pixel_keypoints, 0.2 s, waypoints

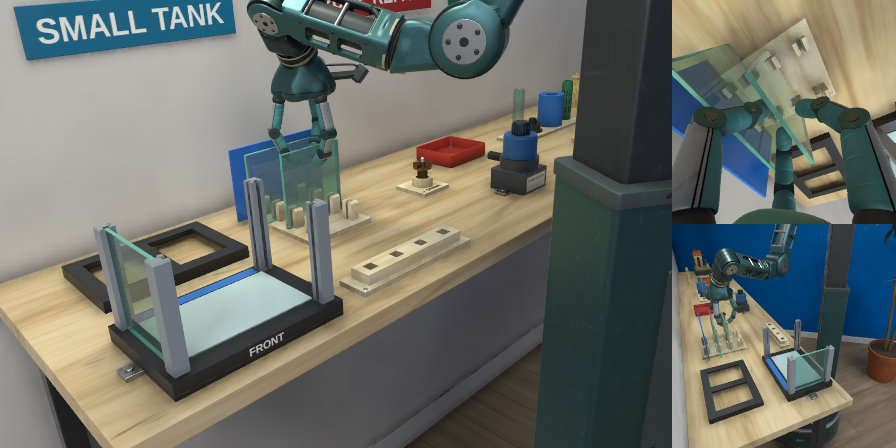R -43 -111 978, 6 92 38, -32 38 -87, 27, tips 0 -22 152, 19 11 152, -19 11 152. Base. Camera 1238, -6 -92 -38

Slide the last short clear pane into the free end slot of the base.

R467309511478414509469427513t500502500i498499500m502499500 B500500500
